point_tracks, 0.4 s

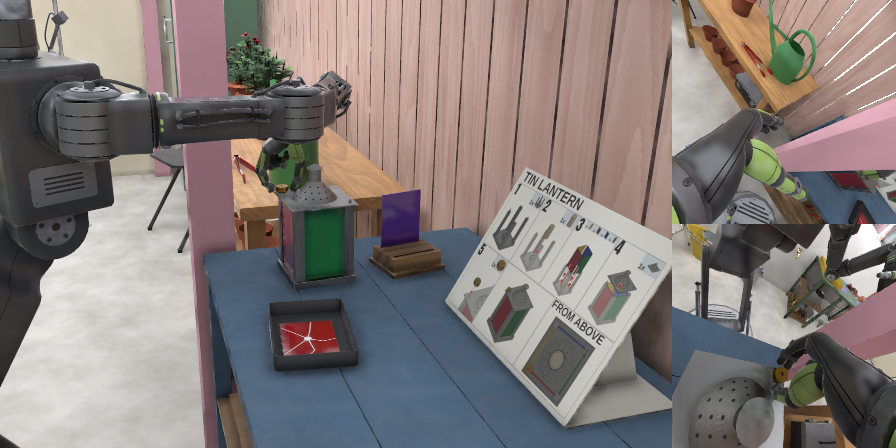R -113 -81 1509, 0 94 35, -100 -1 1, 32, tips 15 23 124, 24 70 125, 7 70 125, -10 40 66, -21 39 60. L -507 -286 1648, 78 58 -23, -26 -4 -96, 96, tips 15 12 123, 21 -106 124, 4 -106 125, -13 -107 122, -28 -104 102. Base. Camera 1427, 0 -94 -34
0: (279.7, 128.1, 1.466)
1: (293.4, 184.3, 1.509)
2: (268.8, 184.1, 1.509)
3: (0.015, 0.023, 0.124)
4: (0.024, 0.070, 0.125)
5: (0.007, 0.070, 0.125)
6: (-0.010, 0.040, 0.066)
7: (-0.021, 0.039, 0.060)
10: (77.6, 70.5, 1.676)
11: (99.5, 92.8, 1.592)
12: (127.7, 103.1, 1.704)
13: (0.015, 0.012, 0.123)
14: (0.021, -0.106, 0.124)
15: (0.004, -0.106, 0.125)
16: (-0.013, -0.107, 0.122)
17: (-0.028, -0.104, 0.102)
base: (0.000, 0.000, 0.000)

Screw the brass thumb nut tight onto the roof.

0: (278.8, 127.8, 1.468)
1: (289.4, 181.4, 1.527)
2: (272.0, 186.9, 1.491)
3: (0.014, 0.024, 0.124)
5: (0.007, 0.071, 0.125)
6: (-0.010, 0.040, 0.065)
10: (77.3, 70.8, 1.676)
11: (99.2, 93.2, 1.592)
12: (127.5, 103.5, 1.704)
